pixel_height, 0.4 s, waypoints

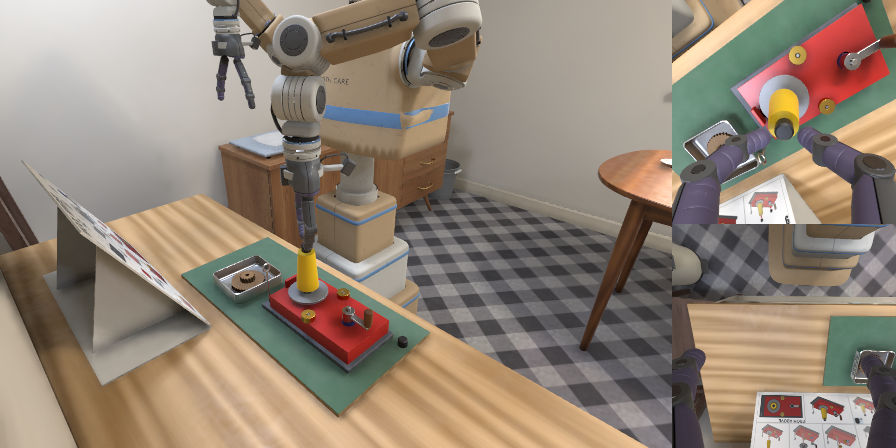R -252 184 1021, 0 100 0, 68 0 -73, 126, tips 0 -74 146, 0 74 147. L -54 344 606, 0 100 0, 25 0 -97, 22, tips 0 20 146, 0 -19 147. Base. Camera 522, 0 47 88, 100 0 0

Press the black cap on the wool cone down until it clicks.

R234098338500500500500i500500500 L305234182501500500494t500496500i500505500 B500500500
